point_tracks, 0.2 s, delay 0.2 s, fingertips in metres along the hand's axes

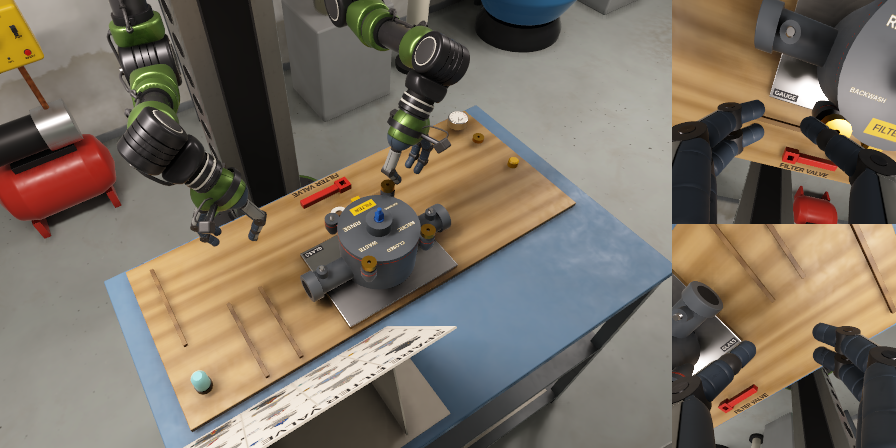R -181 18 898, 5 61 79, -100 1 5, 50, tips 0 -34 146, 12 33 147, -12 33 146. L 138 -105 1014, 5 61 79, -72 57 -40, 31, tips 0 23 144, 12 -25 146, -12 -25 146. Base. Camera 903, -5 -61 -79
0: (217.1, 187.8, 0.803)
1: (252.2, 232.8, 0.896)
2: (213.2, 233.3, 0.900)
3 thumb: (0.000, -0.034, 0.146)
4 index: (0.012, 0.033, 0.147)
5 middle: (-0.012, 0.033, 0.146)
10: (408.1, 124.7, 0.919)
11: (395.5, 177.3, 1.004)
12: (412.4, 163.8, 1.024)
13 thumb: (0.000, 0.023, 0.144)
14 index: (0.012, -0.025, 0.146)
15 middle: (-0.012, -0.025, 0.146)
base: (0.000, 0.000, 0.000)

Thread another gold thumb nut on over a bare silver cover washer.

0: (217.3, 188.7, 0.803)
1: (252.4, 233.6, 0.896)
2: (213.3, 234.0, 0.900)
10: (393.8, 137.1, 0.901)
11: (381.9, 189.9, 0.986)
12: (400.4, 174.9, 1.007)
13 thumb: (0.000, 0.027, 0.146)
